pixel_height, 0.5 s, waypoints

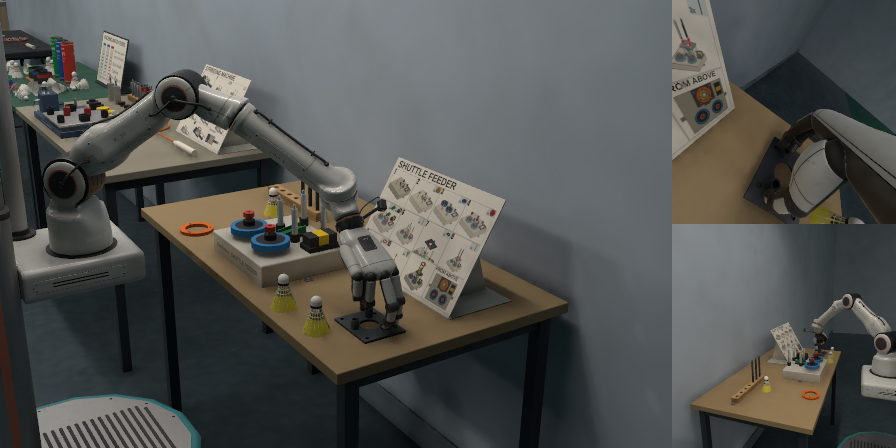R 91 844 1722, 0 100 0, 52 0 -85, 77, tips 21 17 177, 34 115 178, 9 116 178, -14 57 89, -30 56 80. Base. Camera 875, 0 35 94, 100 0 0

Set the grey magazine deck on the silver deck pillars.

R375306043500495500484t500514499i499491499m500491499r500501493l500502494
